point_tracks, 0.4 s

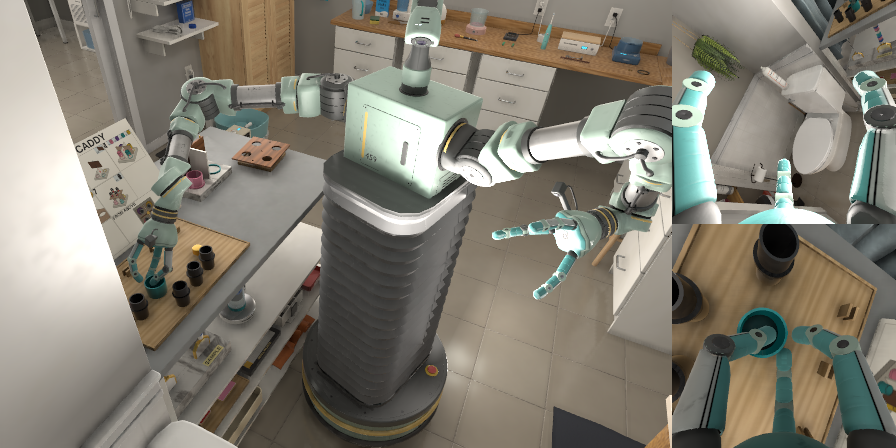R -466 132 1157, -29 95 13, -89 -32 34, 20, tips 0 -18 146, 15 9 147, -15 9 146. L 355 53 880, -94 32 -14, -26 -37 89, 142, tips 0 82 147, 71 -41 147, -71 -41 147. Base. Camera 897, 5 -78 -63
0: (158.9, 230.5, 1.142)
1: (153.1, 279.2, 1.150)
2: (141.0, 273.4, 1.164)
3: (0.000, -0.018, 0.146)
4: (0.015, 0.009, 0.147)
5: (-0.015, 0.009, 0.146)
10: (578.0, 230.1, 0.897)
11: (498.5, 234.1, 0.953)
12: (552.0, 270.5, 0.808)
13: (0.000, 0.082, 0.147)
14: (0.071, -0.041, 0.147)
15: (-0.071, -0.041, 0.147)
base: (0.000, 0.000, 0.000)

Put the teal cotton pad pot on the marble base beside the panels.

0: (159.4, 232.4, 1.147)
1: (153.6, 280.8, 1.155)
2: (141.5, 275.0, 1.169)
3: (0.000, -0.019, 0.146)
10: (578.1, 230.2, 0.897)
11: (498.6, 234.2, 0.953)
12: (552.1, 270.5, 0.808)
